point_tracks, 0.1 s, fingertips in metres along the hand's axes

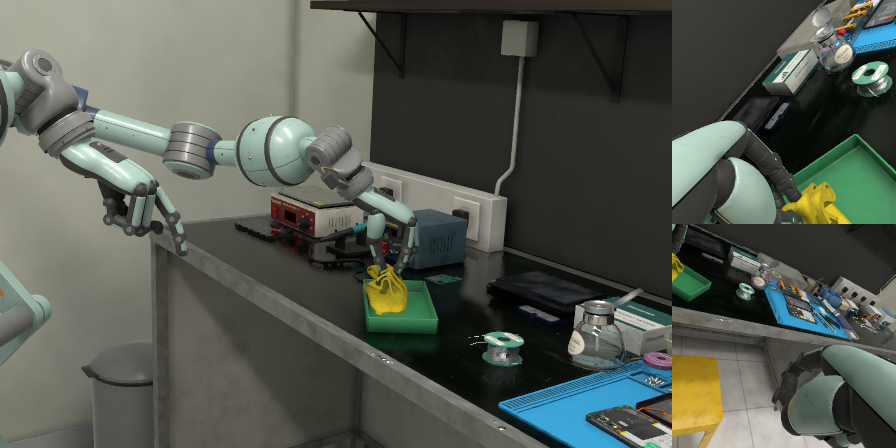R -249 30 980, -3 97 23, 99 5 -10, 0, tips 33 78 94, 29 109 121, 5 40 64, -10 38 59. L 93 70 1355, 0 97 24, -100 0 0, 6, tips 15 -33 125, 24 -54 126, 6 -54 125, -10 -40 65. Camera 460, 4 -97 -23
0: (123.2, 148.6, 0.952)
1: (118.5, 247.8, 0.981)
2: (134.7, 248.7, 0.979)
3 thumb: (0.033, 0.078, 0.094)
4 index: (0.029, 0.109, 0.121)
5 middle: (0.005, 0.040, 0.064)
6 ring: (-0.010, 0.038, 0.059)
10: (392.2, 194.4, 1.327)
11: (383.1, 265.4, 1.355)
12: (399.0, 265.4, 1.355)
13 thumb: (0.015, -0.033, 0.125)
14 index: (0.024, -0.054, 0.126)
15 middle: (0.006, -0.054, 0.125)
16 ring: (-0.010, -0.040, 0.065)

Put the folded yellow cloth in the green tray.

0: (123.0, 148.4, 0.952)
1: (118.4, 247.6, 0.981)
2: (134.6, 248.5, 0.979)
4 index: (0.029, 0.109, 0.122)
10: (394.0, 195.5, 1.324)
11: (387.3, 266.7, 1.353)
12: (399.4, 266.6, 1.353)
13 thumb: (0.015, -0.037, 0.124)
14 index: (0.023, -0.050, 0.125)
15 middle: (0.006, -0.052, 0.125)
